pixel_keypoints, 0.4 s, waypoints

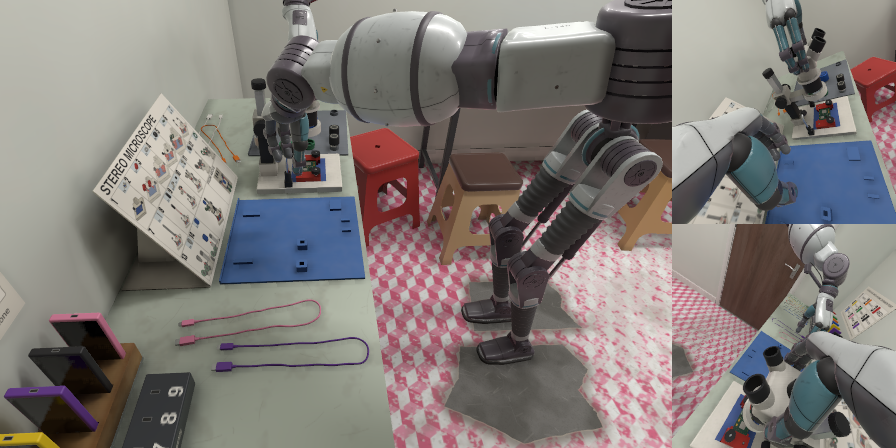R -74 -360 1023, -1 75 66, 2 66 -75, 90, tips 22 4 154, 33 114 155, 9 115 155. L -98 -137 857, 1 76 65, 54 55 -64, 47, tips 21 -24 153, 34 -92 155, 9 -92 154. Base. Camera 1478, -1 -76 -65

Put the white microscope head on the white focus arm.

R469215505472279499470301509t502535497i499482500m499484498 L449322500462413501447392500t500500500i500499500 B500500500
